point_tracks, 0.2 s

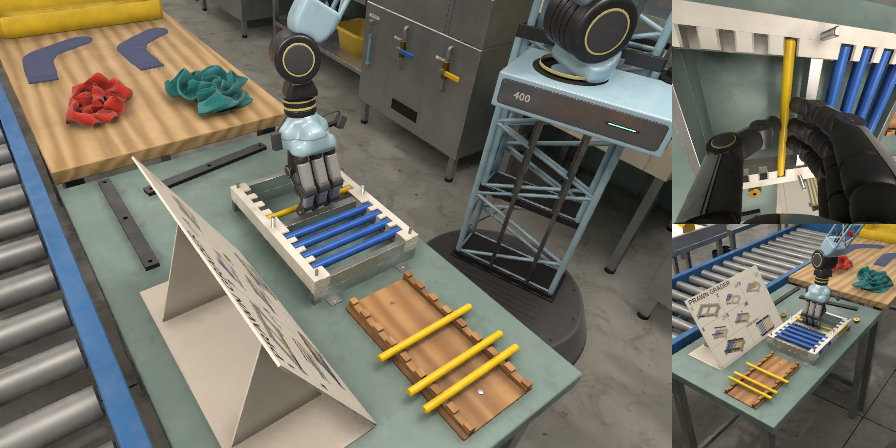R -52 -52 990, 7 86 50, 58 37 -73, 6, tips 0 -15 175, 30 14 178, 0 14 177, -30 14 178. Base. Camera 1415, 5 -77 -63
0: (302.8, 140.6, 0.930)
1: (305.5, 194.9, 0.999)
2: (312.6, 199.3, 0.980)
3: (0.000, -0.015, 0.175)
4: (0.030, 0.014, 0.178)
5: (0.000, 0.014, 0.177)
6: (-0.030, 0.014, 0.178)
base: (0.000, 0.000, 0.000)

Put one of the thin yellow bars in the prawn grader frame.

0: (302.8, 140.4, 0.930)
1: (305.7, 194.9, 0.999)
2: (312.3, 199.0, 0.981)
3: (0.000, -0.016, 0.175)
4: (0.030, 0.015, 0.178)
5: (0.000, 0.015, 0.177)
6: (-0.030, 0.015, 0.178)
